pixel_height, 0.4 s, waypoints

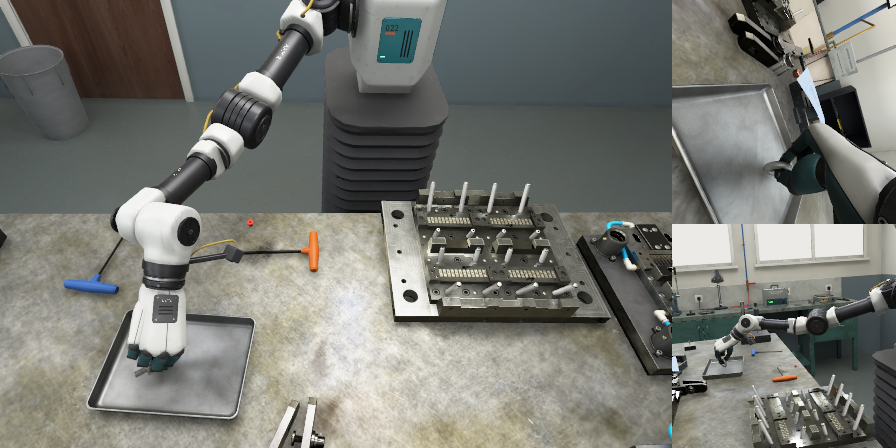R -252 655 271, -38 90 -20, 33 -7 -94, 0, tips 14 40 124, 17 51 125, 7 45 63, -10 43 56, -22 42 51. Camera 686, 3 75 66, 100 -5 0

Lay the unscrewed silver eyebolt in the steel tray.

R159363031t501504499i500494499m500499504r500499502l501499502
